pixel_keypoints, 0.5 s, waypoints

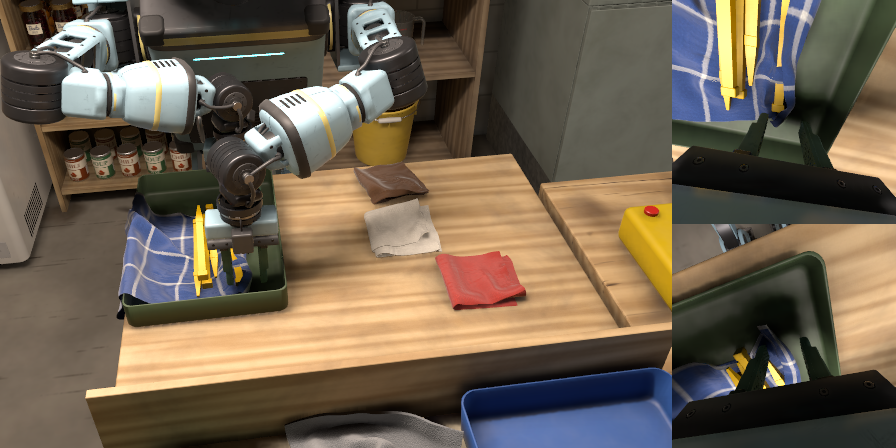R -177 -50 1348, 5 82 57, 100 -7 1, 44. L -148 84 1171, 0 82 57, 99 -8 10, 44. Base. Camera 832, -1 -78 -62

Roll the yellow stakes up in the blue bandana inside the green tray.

R400387508392471507425468507 L406502510430587509392592509 B500500500
